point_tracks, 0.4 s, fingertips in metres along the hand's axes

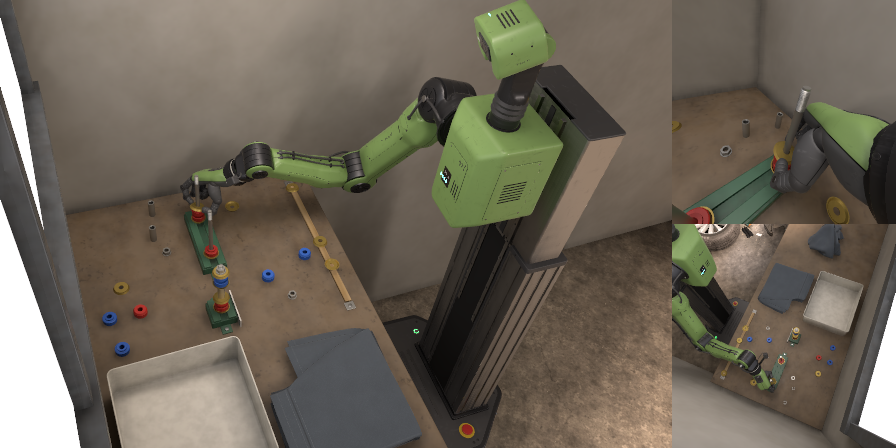R -345 -37 1683, -36 82 45, -83 -50 26, 16, tips 17 25 106, 18 68 108, 6 45 65, -10 42 58. Base. Camera 2109, 11 -68 -73
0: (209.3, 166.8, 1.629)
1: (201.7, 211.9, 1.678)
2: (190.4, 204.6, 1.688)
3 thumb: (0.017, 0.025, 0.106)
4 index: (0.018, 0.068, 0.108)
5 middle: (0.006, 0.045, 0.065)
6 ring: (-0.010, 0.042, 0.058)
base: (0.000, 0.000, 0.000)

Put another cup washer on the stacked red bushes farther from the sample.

0: (209.3, 166.8, 1.629)
1: (207.0, 215.3, 1.674)
2: (185.2, 201.3, 1.692)
3 thumb: (0.015, -0.002, 0.125)
4 index: (0.014, 0.100, 0.125)
5 middle: (0.006, 0.044, 0.071)
6 ring: (-0.010, 0.041, 0.063)
